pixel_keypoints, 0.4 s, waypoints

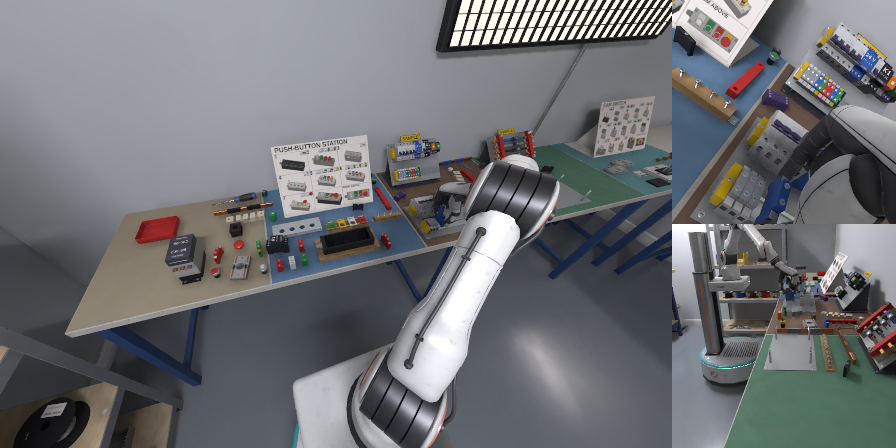R 427 -33 969, -1 70 71, -27 -69 68, 31, tips 21 30 176, 22 102 178, 9 64 89, -15 61 79, -32 59 72. Base. Head -19 45. Camera 1588, 0 -71 -71

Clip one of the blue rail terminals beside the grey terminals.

R610459522602498525597489514t502526494i503475494m500500500r500500500l500500501 B500500500 E501500
